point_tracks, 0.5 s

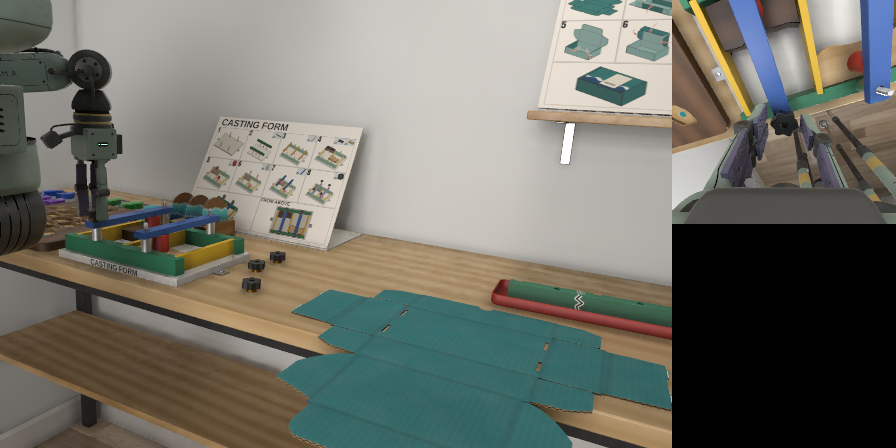R -444 -30 1022, -6 97 22, 70 19 -69, 42. Base. Camera 1173, 6 -97 -22
0: (92.5, 141.4, 0.996)
1: (88.6, 203.9, 1.044)
2: (101.9, 209.7, 1.001)
base: (0.000, 0.000, 0.000)

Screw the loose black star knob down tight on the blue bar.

0: (92.2, 141.3, 0.996)
1: (76.7, 207.1, 1.010)
2: (113.3, 206.1, 1.034)
